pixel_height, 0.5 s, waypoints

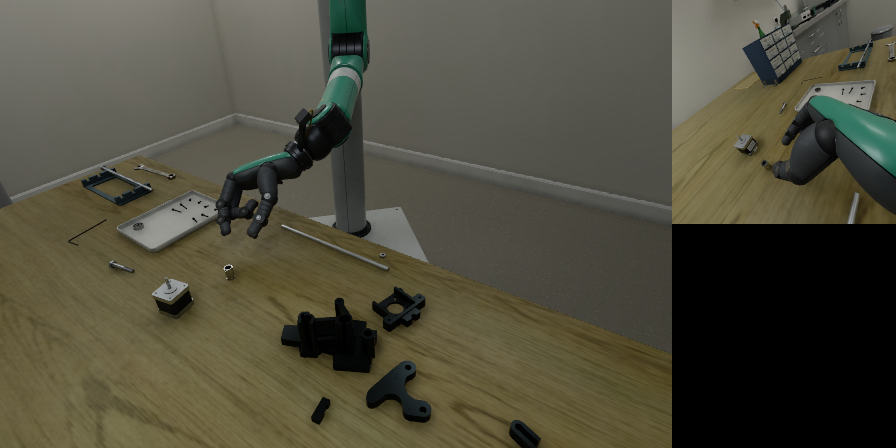R -206 403 641, -21 58 -79, -96 5 29, 19, tips 21 30 154, 22 85 155, 9 54 93. Camera 467, -4 54 84, 100 7 0

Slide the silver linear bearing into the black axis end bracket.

R228264023500500500501t500500500i500500500m500500500
